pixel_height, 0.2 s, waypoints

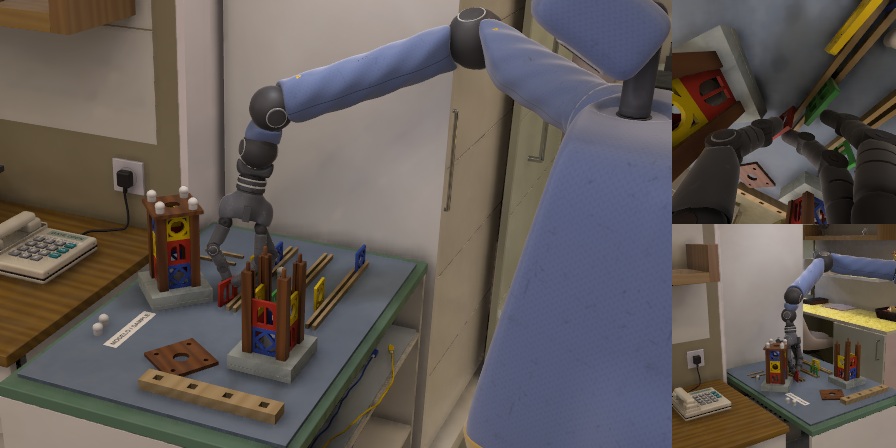R -181 864 1731, -18 96 -23, 98 20 7, 22, tips 0 -12 177, 15 57 178, -15 7 177. Base. Camera 930, 1 39 92, 100 -4 0

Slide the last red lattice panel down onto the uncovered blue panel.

R232272069500500500484t500503499i500500500m500498497 B500500500
